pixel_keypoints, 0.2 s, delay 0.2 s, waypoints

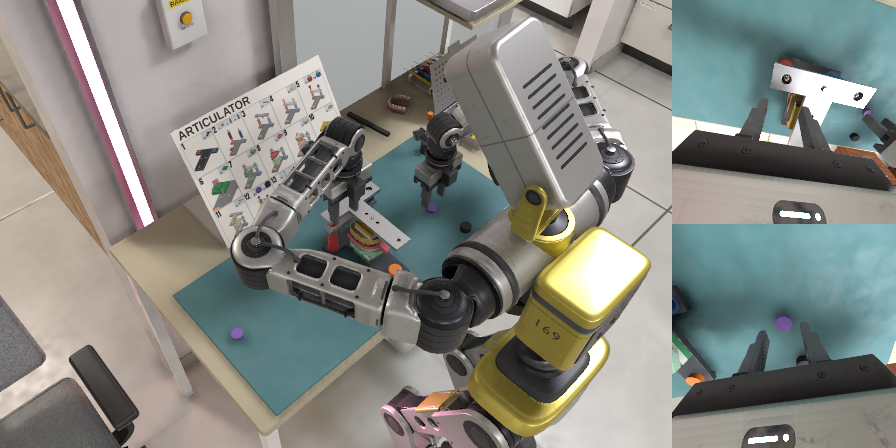R 234 -65 1453, 1 64 77, 75 -52 42, 44. L 17 -27 1275, 1 64 77, 74 -52 43, 44. Base. Camera 1138, -1 -64 -77

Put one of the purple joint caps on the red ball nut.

R602404500587468500605448500 L492438483504486485481509485 B500500500
